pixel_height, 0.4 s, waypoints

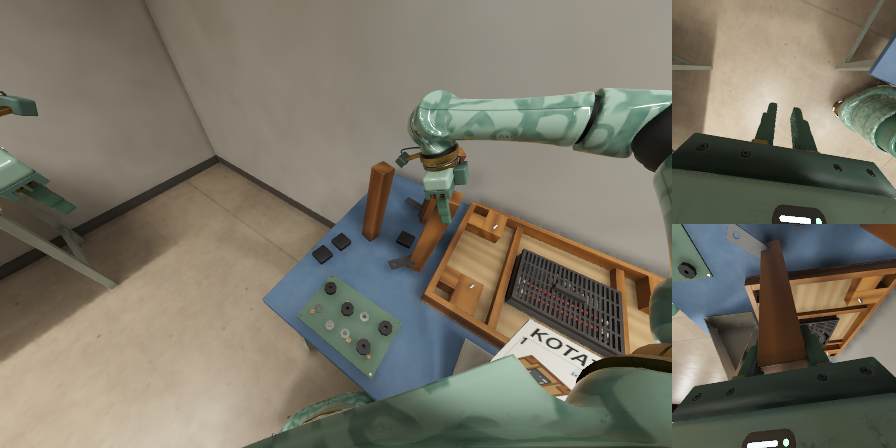R 257 373 352, 39 89 -23, 49 1 87, 44. L -493 280 284, -10 98 19, 87 18 -46, 21. Base. Head -15 50. Camera 638, 0 77 64, 100 0 0

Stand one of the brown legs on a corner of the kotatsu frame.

R470179337500484501490 L056202358
